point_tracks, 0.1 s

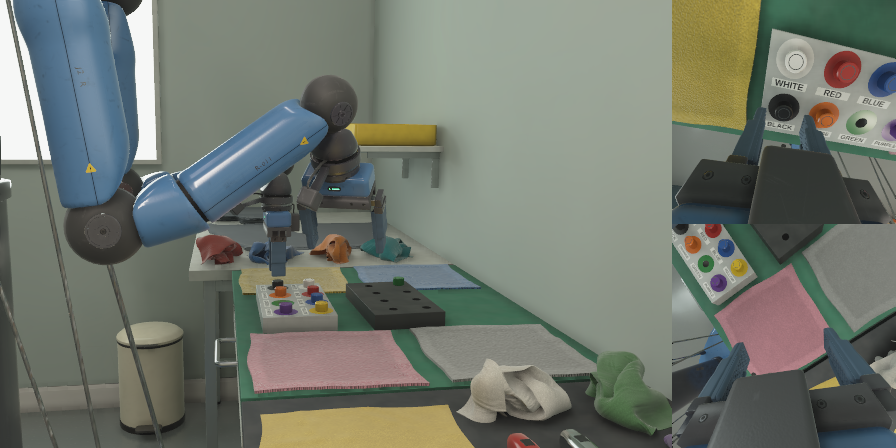R 15 23 1006, 11 80 58, 97 5 -25, 94. L -123 91 1407, -1 99 16, 19 15 -97, 44. Base. Camera 1181, 1 -99 -15
0: (336.6, 170.5, 0.936)
1: (308.7, 236.6, 1.020)
2: (382.6, 240.9, 0.992)
10: (275.7, 209.5, 1.388)
11: (277.8, 269.6, 1.376)
12: (274.7, 263.0, 1.438)
base: (0.000, 0.000, 0.000)

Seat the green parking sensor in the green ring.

0: (336.6, 170.7, 0.936)
1: (308.8, 236.7, 1.020)
2: (382.7, 241.0, 0.992)
10: (284.0, 209.5, 1.391)
11: (286.1, 269.6, 1.379)
12: (282.7, 263.0, 1.441)
